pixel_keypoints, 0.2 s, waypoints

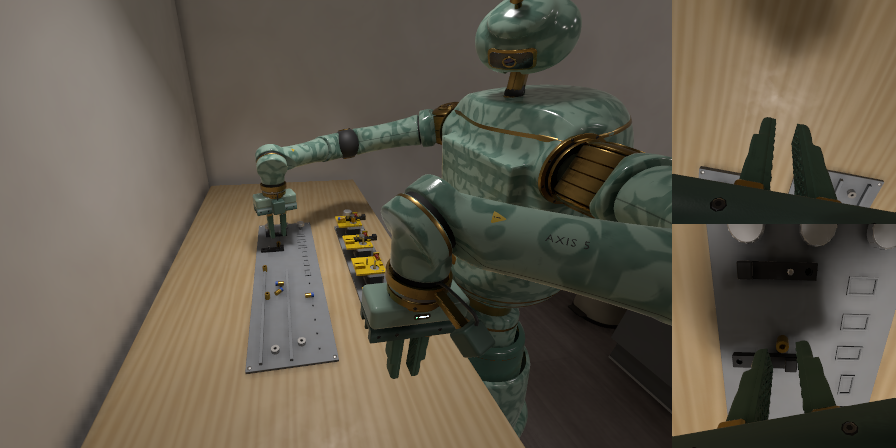R -169 24 911, 0 89 47, 91 -20 38, 22. L 87 182 406, -1 88 47, -99 7 -15, 16. Base. Camera 495, 1 -88 -47

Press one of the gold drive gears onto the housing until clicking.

R438456501434515501448511501 L578600499552711499579705499
